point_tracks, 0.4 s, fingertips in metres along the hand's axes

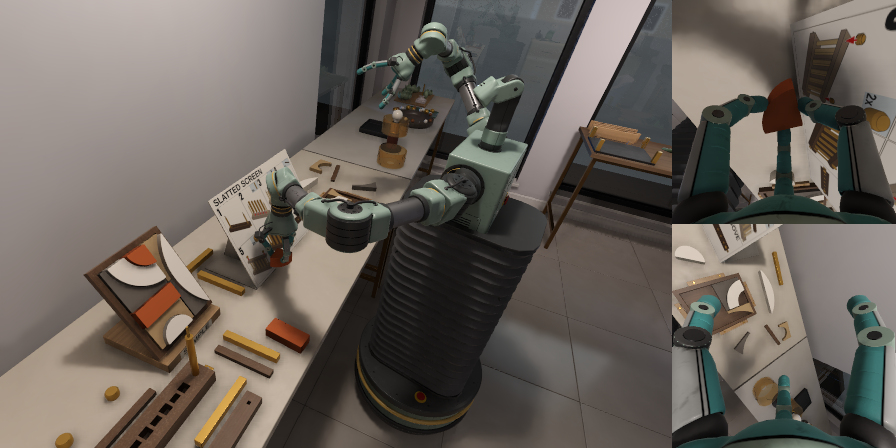R 140 -469 1294, -71 49 51, -20 -83 52, 142, tips 0 -82 147, 71 41 147, -71 41 147. L -169 87 1124, -11 82 57, -99 -13 0, 39, tips 0 26 147, 25 -15 146, -24 -14 146. Base. Camera 827, 11 -81 -57
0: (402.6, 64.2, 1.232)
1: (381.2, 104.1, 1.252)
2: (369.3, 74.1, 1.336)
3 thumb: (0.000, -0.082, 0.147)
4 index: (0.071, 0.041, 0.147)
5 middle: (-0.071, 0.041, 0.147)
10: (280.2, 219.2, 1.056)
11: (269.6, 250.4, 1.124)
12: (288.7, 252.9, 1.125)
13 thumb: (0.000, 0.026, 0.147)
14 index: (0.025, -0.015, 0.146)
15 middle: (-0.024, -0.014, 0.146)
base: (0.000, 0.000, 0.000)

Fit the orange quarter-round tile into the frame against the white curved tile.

0: (402.6, 64.3, 1.232)
1: (381.3, 104.1, 1.252)
2: (369.4, 74.1, 1.336)
10: (300.3, 200.3, 1.149)
11: (291.6, 230.4, 1.217)
12: (304.7, 232.3, 1.217)
13 thumb: (0.000, 0.020, 0.144)
14 index: (0.018, -0.010, 0.144)
15 middle: (-0.017, -0.010, 0.144)
